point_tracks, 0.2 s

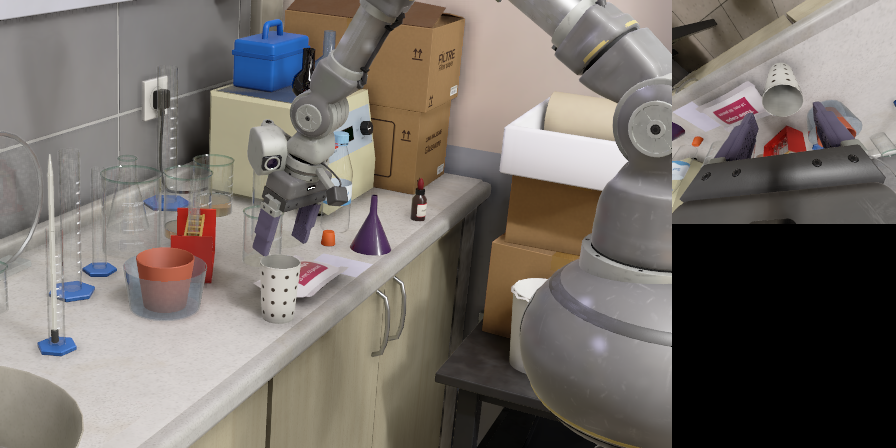R -84 23 1636, -27 84 48, -65 21 -73, 78. Camera 695, 6 -94 -33
0: (300.6, 171.5, 1.578)
1: (302.0, 231.2, 1.671)
2: (258.8, 245.0, 1.600)

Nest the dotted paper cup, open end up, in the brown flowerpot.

0: (300.0, 174.8, 1.580)
1: (301.5, 234.3, 1.673)
2: (258.4, 248.3, 1.602)
